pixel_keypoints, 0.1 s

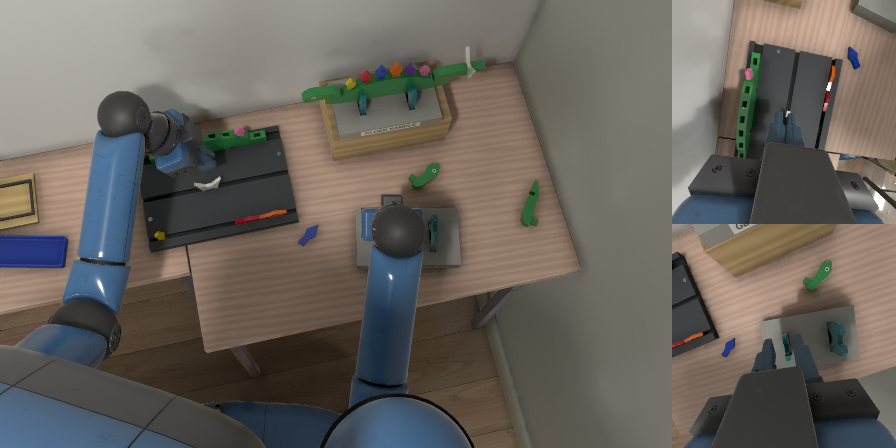R 87 -9 1301, -1 -9 100, 100 -1 1, 28. L -227 -112 1327, 38 21 90, 21 93 -31, 5. Base. Camera 1336, 1 -32 -95

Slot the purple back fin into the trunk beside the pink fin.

R556500500 L339331504379374504377358503 B500500500
